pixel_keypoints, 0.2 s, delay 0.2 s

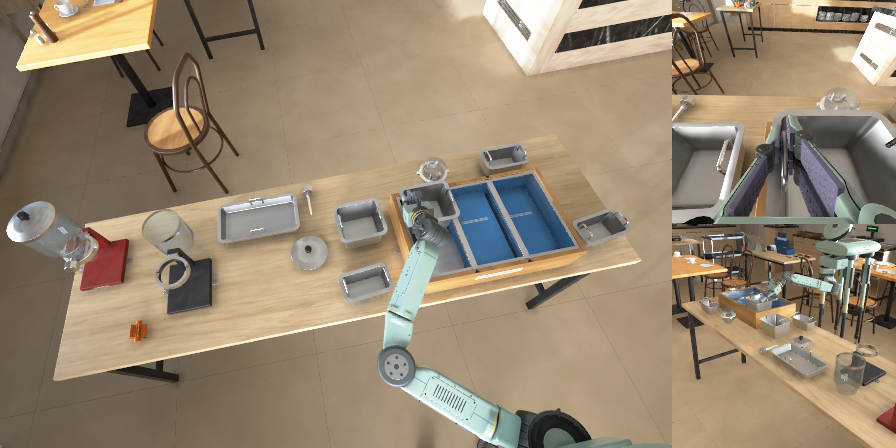R 246 -87 1174, -9 -47 88, 98 -20 0, 5. Base. Camera 1194, -7 -48 -87

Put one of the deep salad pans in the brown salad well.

R579494534566471532571470532 B500500500
